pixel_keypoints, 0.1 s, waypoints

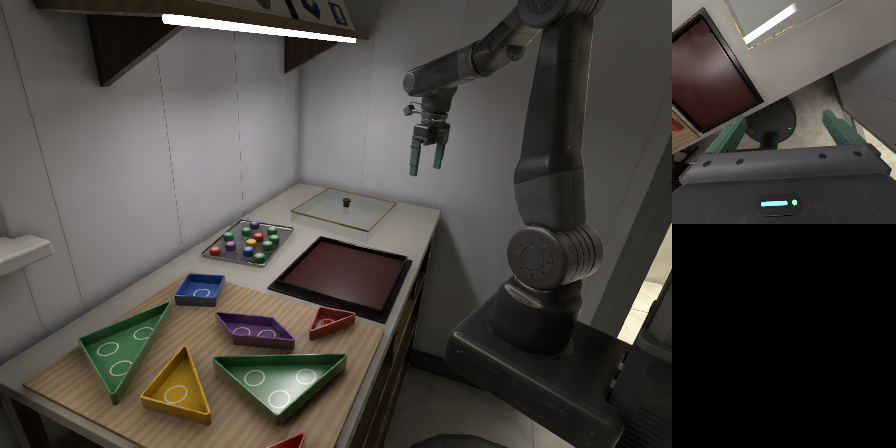R 252 -158 1065, -6 91 42, 71 -26 66, 110. Base. Camera 548, 6 -91 -42

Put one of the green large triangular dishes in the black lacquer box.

R594351495574423495600410496
